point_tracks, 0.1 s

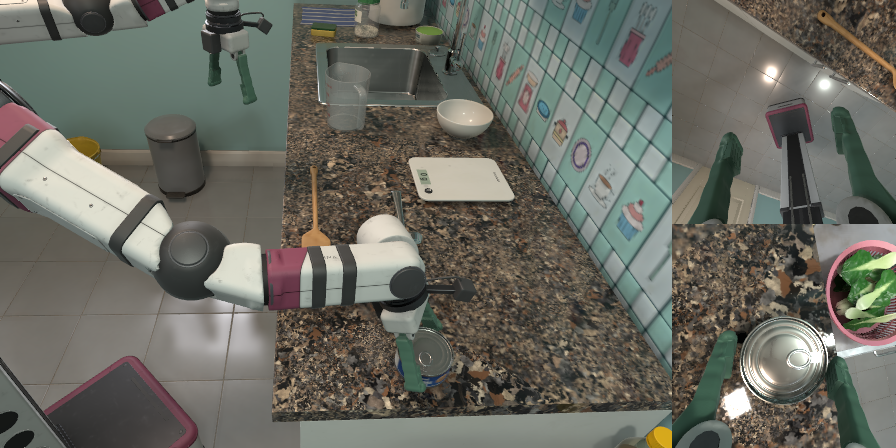R 134 196 695, 33 80 50, -37 60 -71, 100. L -215 -279 939, -5 75 66, 74 47 -48, 100. Camera 629, 5 -75 -66
0: (402.5, 294.3, 0.635)
1: (431.4, 321.8, 0.737)
2: (412.7, 384.5, 0.652)
10: (223.9, 27.1, 0.860)
11: (249.6, 97.0, 0.910)
12: (212.6, 78.2, 0.967)

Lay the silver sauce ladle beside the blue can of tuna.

0: (400.0, 284.4, 0.627)
1: (430.0, 313.6, 0.729)
2: (410.4, 376.1, 0.644)
10: (223.8, 27.0, 0.859)
11: (249.5, 97.0, 0.910)
12: (212.6, 78.1, 0.967)
